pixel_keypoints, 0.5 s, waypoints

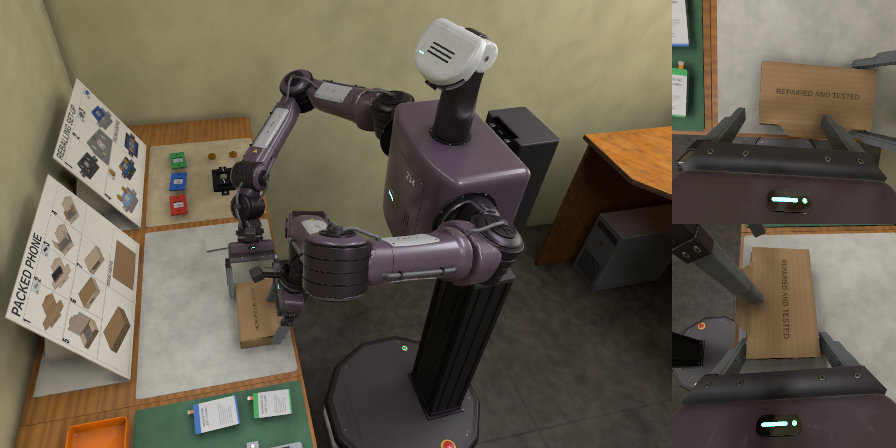R -205 164 1268, 7 100 5, -96 8 -26, 100. L -143 217 1170, -38 73 57, -20 -67 72, 110. Base. Camera 1006, 5 -74 -67

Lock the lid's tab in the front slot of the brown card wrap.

R414526496441592493397601501 L455587500 B500500500
